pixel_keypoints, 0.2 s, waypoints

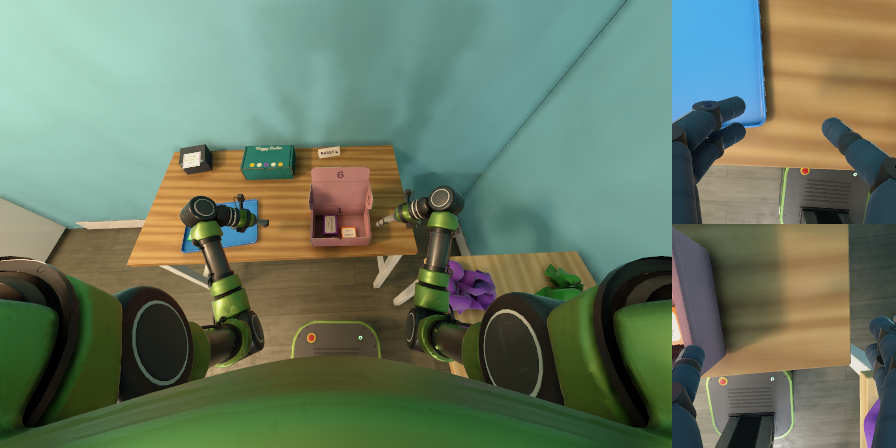R 233 -2 835, -1 26 96, 100 -2 2, 126, tips 0 -75 145, 12 74 147, -12 74 146. L -304 5 834, 0 17 99, 100 -2 0, 61, tips 0 40 145, 12 -39 147, -12 -39 146. Base. Head 0 61. Camera 848, 0 -49 -87

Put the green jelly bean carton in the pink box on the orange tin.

R571483500544498500579497500t500499500i500500500m500500500 L370490515397497514378498513t500499500i500500500m500500500 B500500500 E499500
